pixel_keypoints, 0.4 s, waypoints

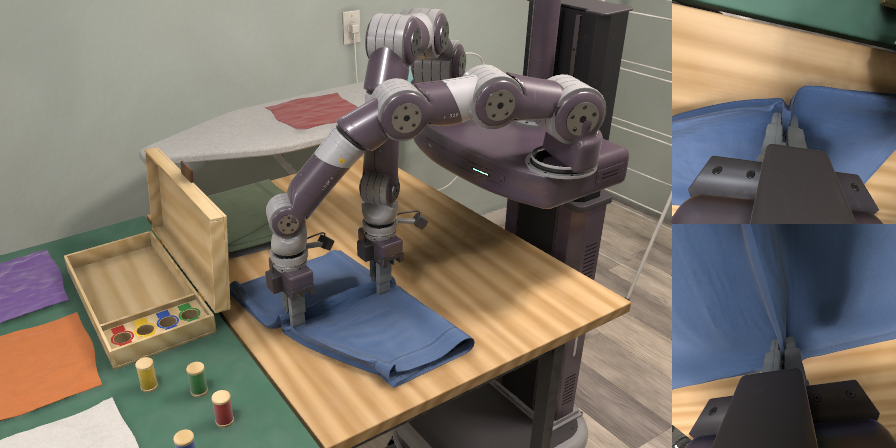R 92 127 1420, 4 88 47, -51 -39 77, 9. L -79 180 1334, 5 88 48, -50 -39 77, 10. Base. Camera 1615, -4 -88 -48

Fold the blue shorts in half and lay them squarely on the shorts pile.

R543513499546592501541585498 L453559500456632498461642502 B500500500
